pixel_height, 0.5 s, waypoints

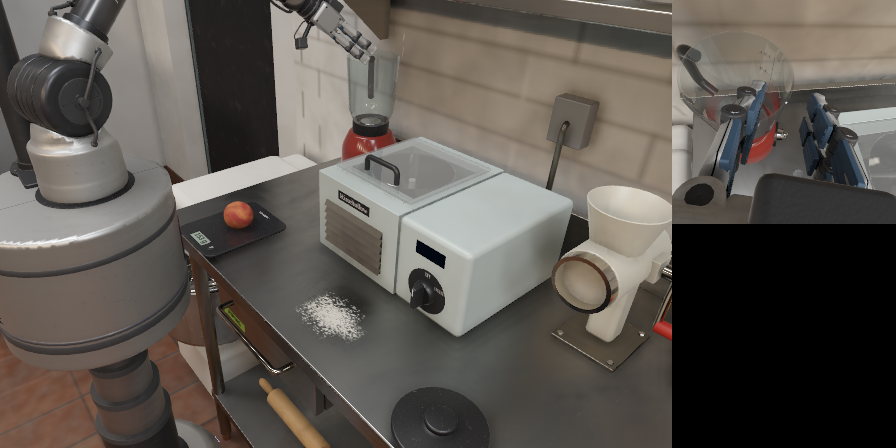R 62 296 1320, 72 64 28, 34 2 -94, 44. Camera 687, 0 52 85, 100 0 0

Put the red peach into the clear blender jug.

R302107276491455539550
